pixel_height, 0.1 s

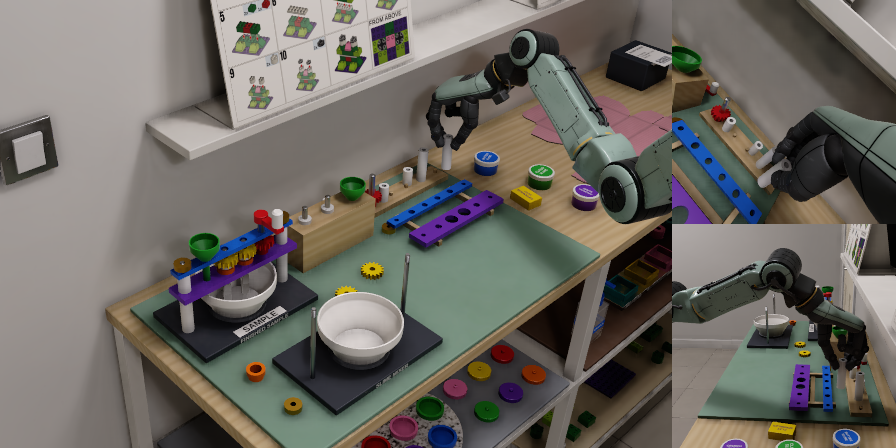R 250 868 1549, -5 100 6, -84 -7 53, 9, tips 20 42 148, 31 70 150, 8 71 150, -13 50 69. Base. Camera 1000, 1 57 82, 100 -3 0

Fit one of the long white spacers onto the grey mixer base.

R444144144499509500491t502512496i499494498m500495498r500501499
